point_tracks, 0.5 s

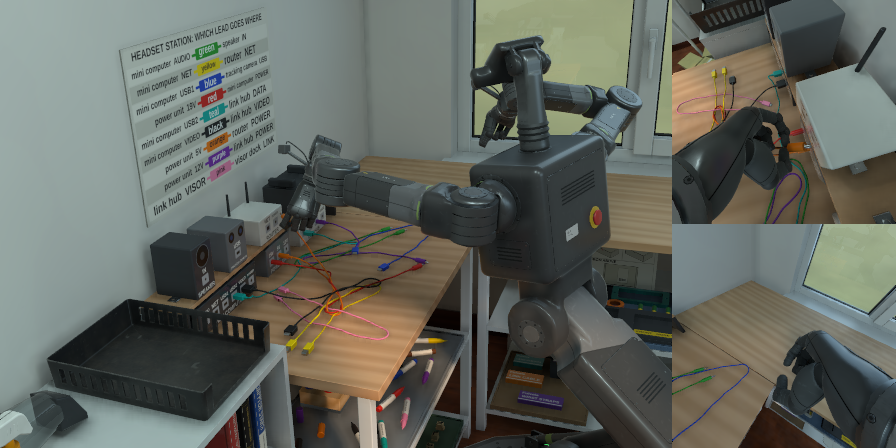R 395 -214 2148, -35 83 43, 20 -38 90, 6, tips 17 32 107, 18 62 108, 7 43 74, -10 40 66, -21 39 60. L -116 10 2061, -23 70 68, 28 -62 74, 0, tips 16 -38 107, 24 -51 108, 6 -44 69, -10 -41 61, -22 -40 55. Base. Camera 907, -6 -92 -38
0: (499.0, 105.1, 2.096)
1: (479.6, 145.9, 2.136)
2: (480.0, 143.2, 2.160)
3: (0.017, 0.032, 0.107)
4: (0.018, 0.062, 0.108)
5: (0.007, 0.043, 0.074)
6: (-0.010, 0.040, 0.066)
7: (-0.021, 0.039, 0.060)
10: (299.9, 193.5, 1.979)
11: (292.0, 224.4, 2.068)
12: (289.6, 229.1, 2.053)
13: (0.016, -0.038, 0.107)
14: (0.024, -0.051, 0.108)
15: (0.006, -0.044, 0.069)
16: (-0.010, -0.041, 0.061)
17: (-0.022, -0.040, 0.055)
base: (0.000, 0.000, 0.000)

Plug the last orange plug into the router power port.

0: (498.9, 105.1, 2.097)
1: (479.5, 146.0, 2.136)
2: (479.9, 143.2, 2.160)
3: (0.018, 0.031, 0.106)
10: (300.5, 198.1, 1.985)
11: (292.2, 228.9, 2.073)
12: (289.9, 233.7, 2.057)
13: (0.019, -0.049, 0.100)
14: (0.021, -0.041, 0.101)
15: (0.006, -0.044, 0.066)
16: (-0.010, -0.042, 0.059)
17: (-0.021, -0.040, 0.053)
